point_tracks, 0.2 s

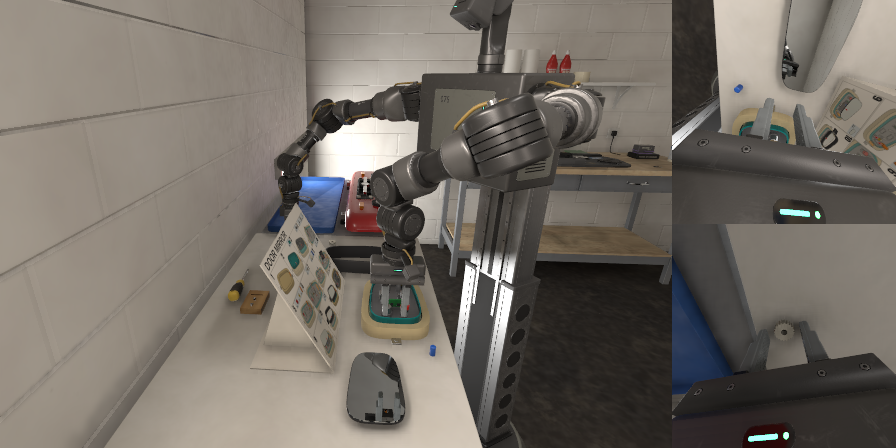R -180 37 1613, 0 93 36, 4 36 -93, 43. L 128 186 862, -1 94 35, -100 -3 7, 29. Base. Camera 625, 0 -94 -35
0: (289.9, 204.1, 1.570)
1: (291.6, 229.1, 1.642)
2: (290.6, 234.9, 1.583)
10: (396.7, 258.4, 0.820)
11: (382.2, 307.8, 0.863)
12: (404.7, 308.7, 0.860)
base: (0.000, 0.000, 0.000)

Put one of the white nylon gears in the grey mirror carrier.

0: (290.0, 204.8, 1.571)
1: (291.6, 229.9, 1.643)
2: (290.5, 235.7, 1.584)
10: (396.9, 258.4, 0.820)
11: (382.3, 307.7, 0.863)
12: (404.8, 308.7, 0.860)
